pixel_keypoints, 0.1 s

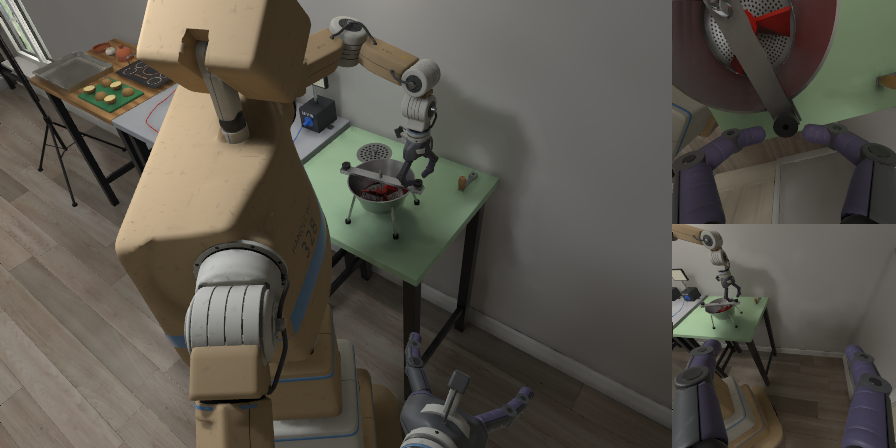R 167 183 618, 46 -32 83, 86 38 -34, 126, tips 0 -74 146, 0 74 147. L 224 -117 1339, 10 71 70, 80 -48 37, 34, tips 0 25 130, 0 -25 131. Base. Camera 1046, -10 -70 -70

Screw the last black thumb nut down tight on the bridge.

R603808500577674500686756500 L581382499583428502577443496t500500500i500500500 B500500500
